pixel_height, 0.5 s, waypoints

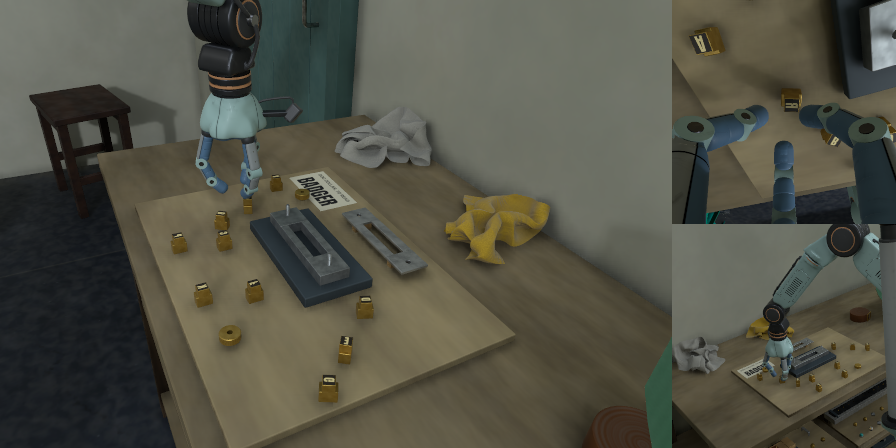R -137 389 722, 1 100 1, -34 1 -94, 31, tips 0 -24 146, 20 12 147, -20 12 147. Base. Camera 449, 3 53 84, 100 -5 0

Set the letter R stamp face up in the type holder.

R245193045499503501501t500500500i500500500m500500500 B500500500
